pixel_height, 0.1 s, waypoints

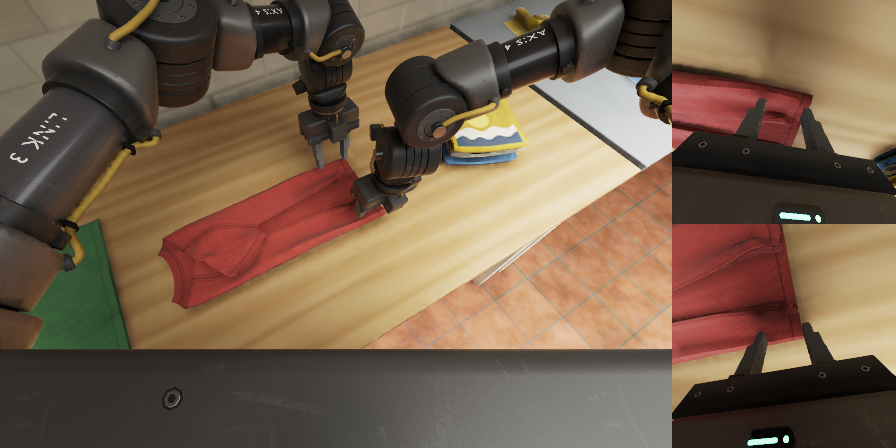R 74 535 349, -12 97 21, 88 1 47, 50. L -9 533 473, 5 99 -9, 88 0 47, 49. Base. Head 0 60. Camera 576, 0 87 50, 100 0 0

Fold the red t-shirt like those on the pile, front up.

R370205037501497500500 L334158037500497500500 E499500
